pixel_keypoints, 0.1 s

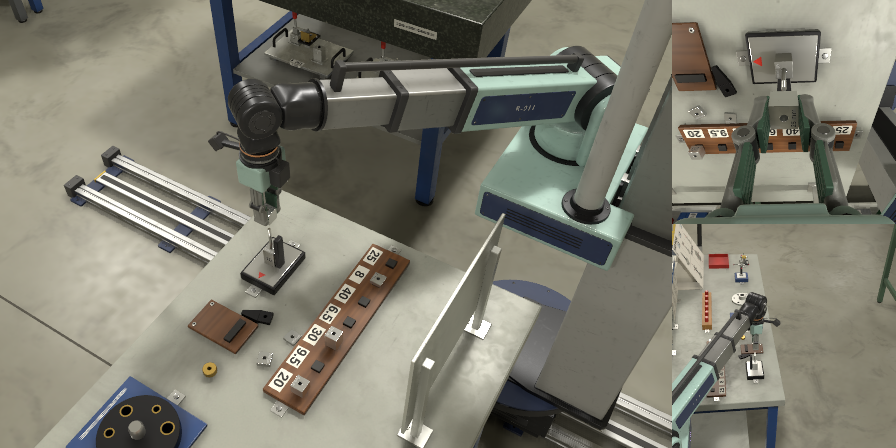R -123 -24 1222, 1 67 74, 52 -64 57, 24. Base. Camera 1057, -1 -67 -74

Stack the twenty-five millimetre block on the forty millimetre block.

R426419515429497519435486508 B500500500
